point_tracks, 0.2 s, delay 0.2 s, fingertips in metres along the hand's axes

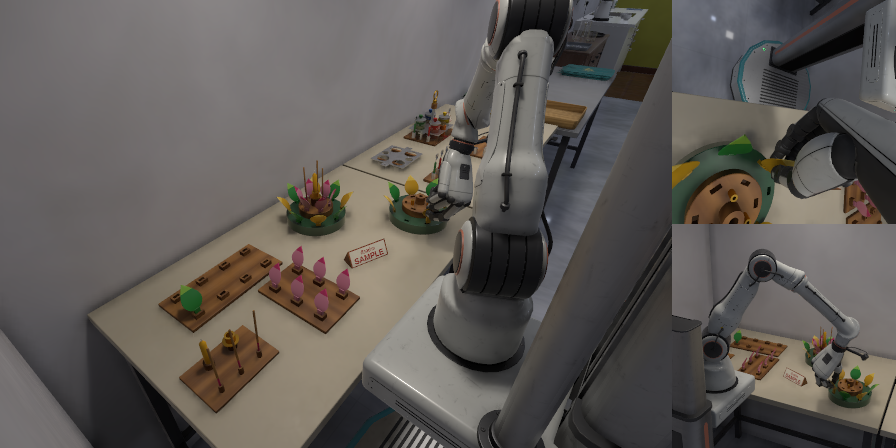R 288 -43 1113, -42 49 76, 17 87 -47, 0, tips 21 56 176, 33 76 178, 9 76 177, -14 60 79, -31 59 72. Base. Camera 698, -1 -82 -57
0: (459.3, 185.7, 1.022)
1: (431.1, 205.8, 1.118)
2: (433.1, 211.5, 1.109)
3 thumb: (0.021, 0.056, 0.176)
4 index: (0.033, 0.076, 0.178)
5 middle: (0.009, 0.076, 0.177)
6 ring: (-0.014, 0.060, 0.079)
7 little: (-0.031, 0.059, 0.072)
base: (0.000, 0.000, 0.000)

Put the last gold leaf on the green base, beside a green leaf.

0: (458.0, 188.2, 1.025)
1: (430.0, 208.0, 1.122)
2: (431.9, 213.7, 1.112)
3 thumb: (0.022, 0.067, 0.172)
4 index: (0.032, 0.071, 0.176)
5 middle: (0.009, 0.071, 0.175)
6 ring: (-0.015, 0.060, 0.080)
7 little: (-0.030, 0.059, 0.072)
